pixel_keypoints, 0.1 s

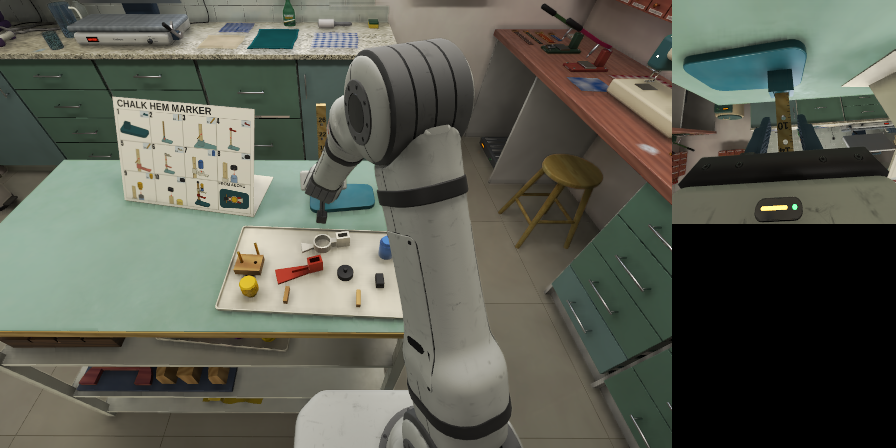R -36 -128 868, -5 -20 98, -100 4 -4, 38. Base. Camera 667, 0 -68 -73

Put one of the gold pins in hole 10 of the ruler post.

R483445458492438465470441461 B500500500
